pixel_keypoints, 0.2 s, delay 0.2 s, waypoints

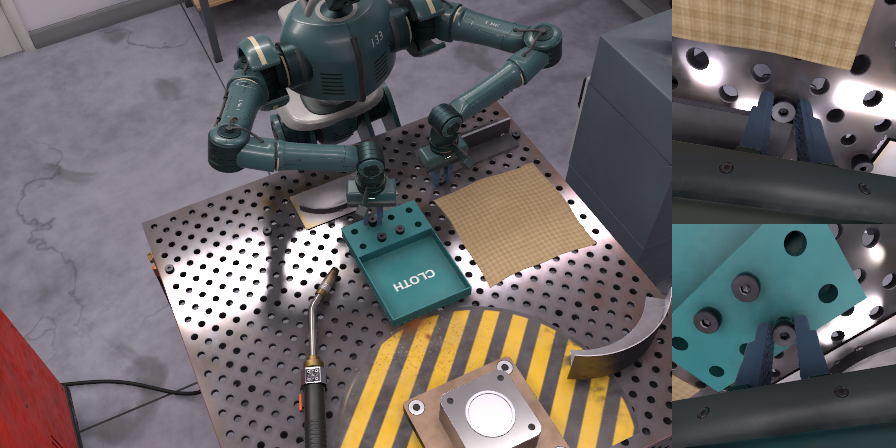R 86 -11 1801, 7 61 79, -100 2 7, 21. L 264 -111 1916, 7 61 79, -91 36 -20, 21. Base. Camera 2322, -8 -61 -79

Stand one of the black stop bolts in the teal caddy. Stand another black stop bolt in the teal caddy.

R534445503547493503524495503 L605372489598426490610419489
